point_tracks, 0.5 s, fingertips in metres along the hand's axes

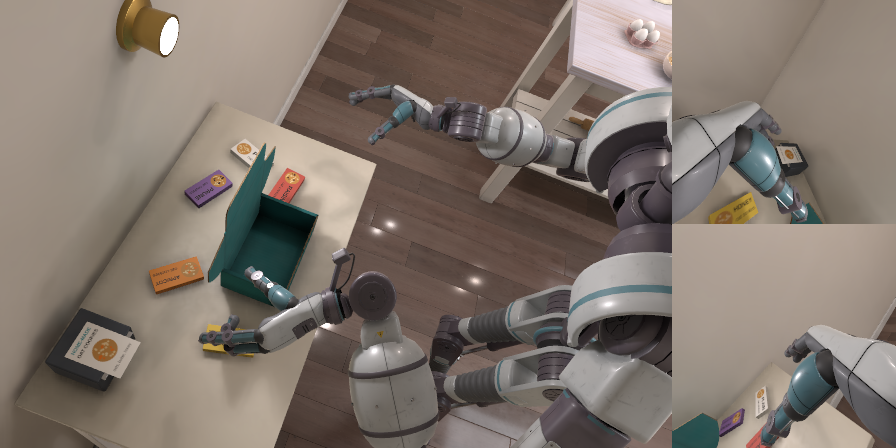R 73 -269 1272, -93 37 6, -30 -83 47, 119, tips 21 -14 152, 30 130 154, 6 130 155. L -185 146 896, -87 -22 45, 45 -74 51, 96, tips 21 14 152, 24 -129 153, 6 -76 135. Base. Camera 1112, 20 -51 -84
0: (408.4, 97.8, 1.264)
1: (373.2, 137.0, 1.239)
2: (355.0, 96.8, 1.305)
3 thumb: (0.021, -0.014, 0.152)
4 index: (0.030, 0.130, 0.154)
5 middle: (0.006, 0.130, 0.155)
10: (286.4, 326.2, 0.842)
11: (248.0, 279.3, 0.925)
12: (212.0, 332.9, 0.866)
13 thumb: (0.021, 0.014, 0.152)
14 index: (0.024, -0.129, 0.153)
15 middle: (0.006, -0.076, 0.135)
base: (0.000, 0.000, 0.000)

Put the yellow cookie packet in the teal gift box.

0: (408.5, 97.8, 1.264)
1: (373.3, 137.0, 1.239)
2: (355.1, 96.8, 1.305)
10: (286.4, 326.2, 0.842)
11: (246.6, 281.4, 0.922)
12: (213.7, 330.4, 0.869)
13 thumb: (0.021, 0.013, 0.152)
14 index: (0.022, -0.130, 0.153)
15 middle: (0.008, -0.054, 0.093)
